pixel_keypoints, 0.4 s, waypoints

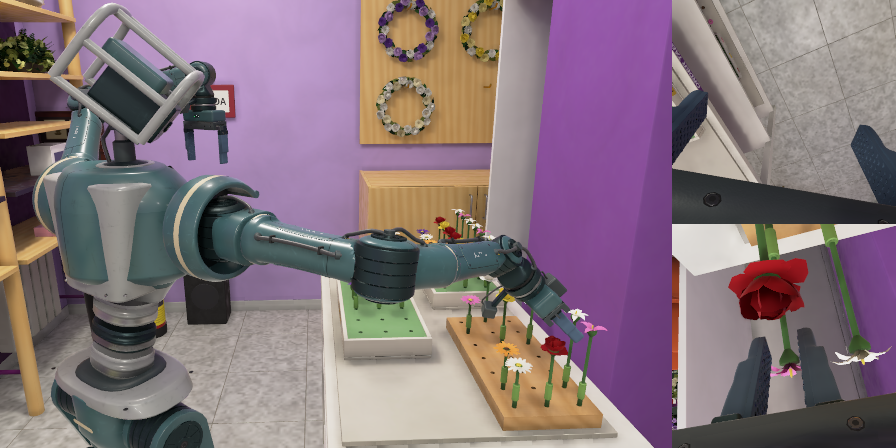R 436 198 921, 71 68 20, -3 -26 97, 22. L -337 -175 1300, 0 96 26, -83 -14 54, 110. Base. Camera 639, 0 -96 -26

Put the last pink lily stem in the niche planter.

R710624514756693514744677513 L368329500 B500500500
